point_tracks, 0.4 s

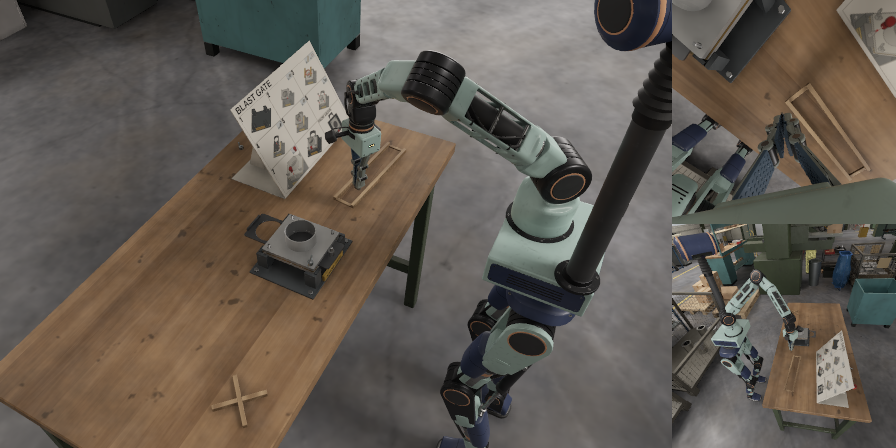R 62 -120 1548, -1 69 73, -53 -62 58, 2. Base. Camera 1140, -1 -69 -72
0: (359.4, 144.5, 1.461)
1: (360.1, 181.4, 1.542)
2: (355.6, 176.8, 1.555)
base: (0.000, 0.000, 0.000)

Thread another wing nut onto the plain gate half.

0: (343.5, 162.7, 1.388)
1: (345.7, 199.9, 1.471)
2: (339.8, 196.5, 1.479)
